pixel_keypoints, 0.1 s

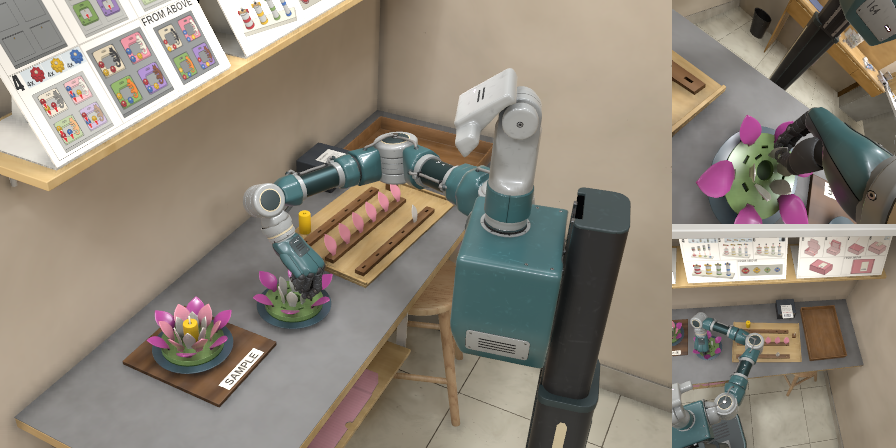R -65 141 1698, -6 81 59, 83 37 -42, 0, tips 14 39 124, 22 51 125, 6 52 125, -10 43 56, -22 42 51. Base. Camera 1125, 0 -83 -56

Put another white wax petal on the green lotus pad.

R471532501t502518493i498488495m500490495r500500500l501500501 B500500500
